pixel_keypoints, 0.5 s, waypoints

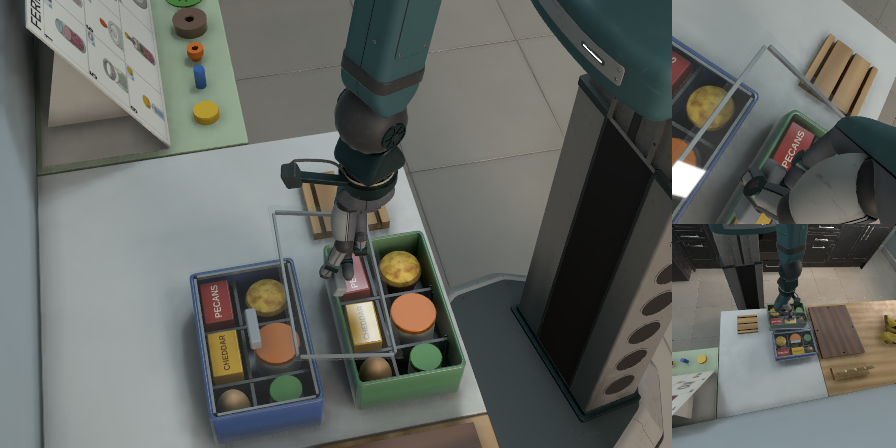R 20 62 1152, 1 97 25, -3 -25 97, 0, tips 47 50 114, 20 42 115, 6 37 69. Camera 1076, 0 -62 -78

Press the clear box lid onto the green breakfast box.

R570438518574585518571577518t483497504i500503502m500500500
